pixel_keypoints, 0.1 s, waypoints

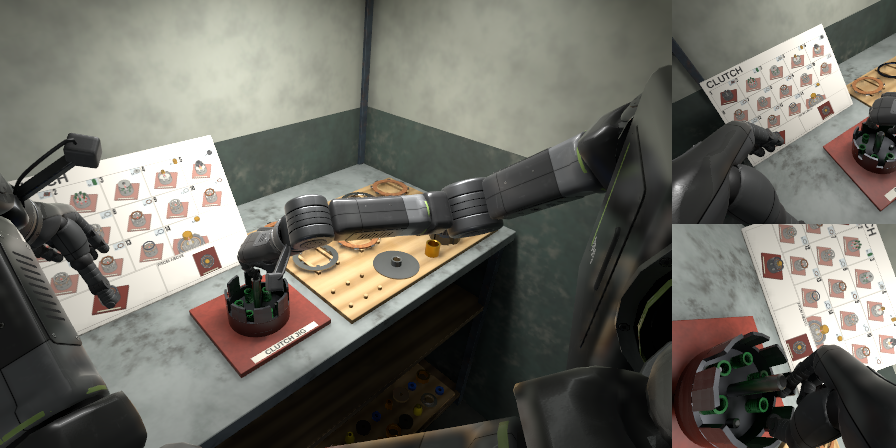R -135 105 817, 5 62 79, -94 -23 24, 11, tips 15 29 124, 15 65 126, 6 44 70, -10 40 64, -22 39 58. L -296 60 532, 28 71 64, 52 46 -72, 96, tips 15 12 123, 21 -106 124, 4 -106 125, -13 -107 122, -28 -104 102. Base. Camera 1349, 2 -85 -52

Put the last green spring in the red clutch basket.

R423494486440554489429550487t500501500i501499500m500500502r500500501l500500501 L198462501272608501262535501 B500500500
